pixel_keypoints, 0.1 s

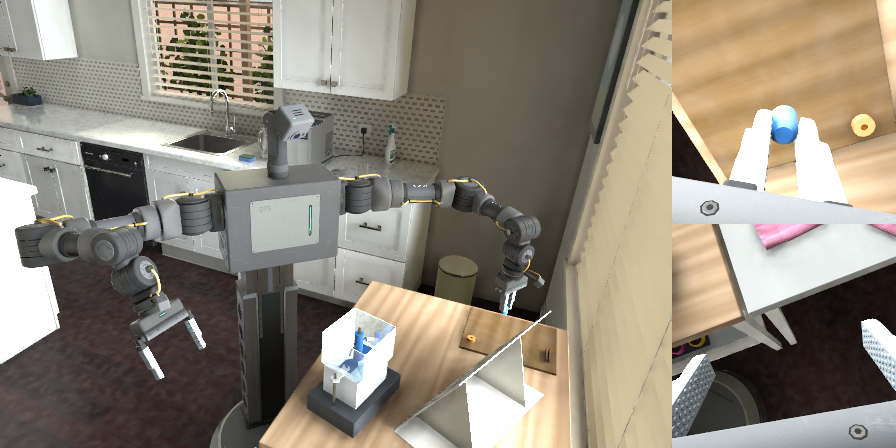R -349 300 1060, 45 89 7, -53 34 -78, 110. L 563 274 1570, -3 91 42, -84 21 -51, 19. Base. Camera 1016, 4 -91 -42

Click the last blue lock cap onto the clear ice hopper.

R319628500 L665575476657624479659621474 B500500500
